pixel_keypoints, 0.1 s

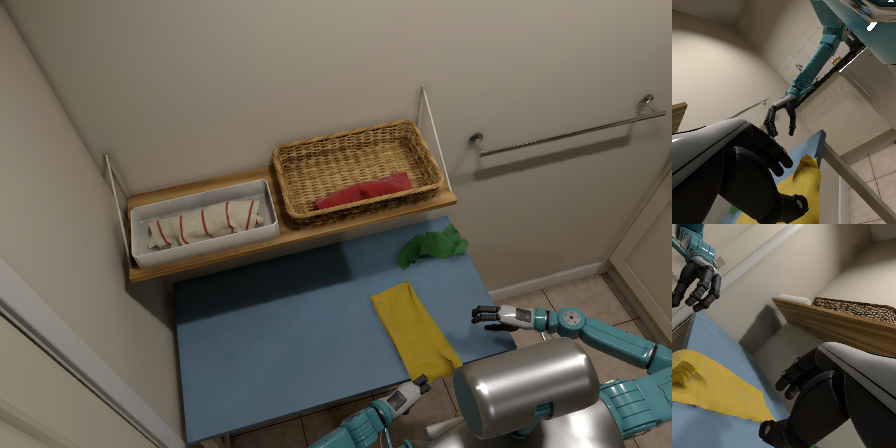R 406 275 1404, -60 30 74, -76 -51 -40, 39, tips 15 20 124, 21 74 125, 4 74 125. L 213 443 1310, 44 21 87, -61 78 12, 36, tips 15 -22 124, 21 -72 126, 4 -72 126. Base. Camera 1386, -3 -61 -79

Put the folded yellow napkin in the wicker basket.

R689659491655674491641657486t500499500i500501500m500500500 L561768503573768504586740499t500500500i500499500m500500500 B500500500
